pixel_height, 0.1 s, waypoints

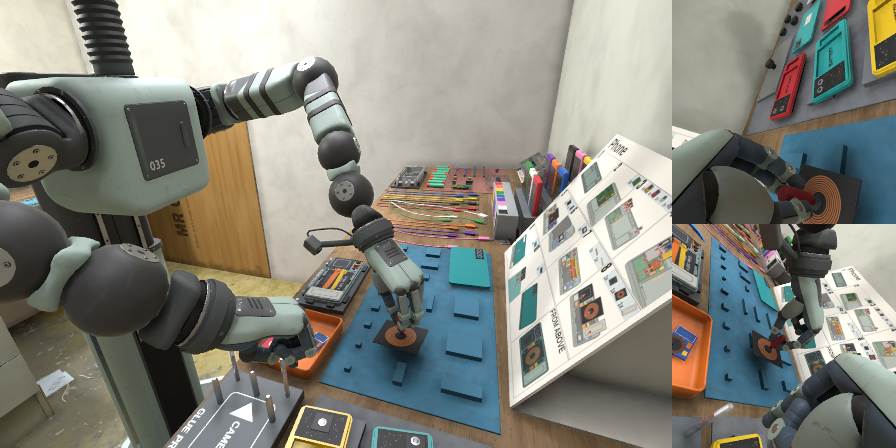R -70 287 294, 18 98 10, 87 -20 46, 0, tips 18 37 68, 14 40 105, 5 36 63, -9 34 56. L 75 320 399, 14 99 -4, -49 11 87, 5, tips 12 -30 105, 19 -48 105, 5 -48 105, -9 -36 47. Base. Camera 381, -2 38 93, 100 6 0

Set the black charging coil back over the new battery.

R290360094500500499500t500500500i500499500m500500500r500500501 L374288070500500498495t501491497i500506498m500503499r500500500 B500500500
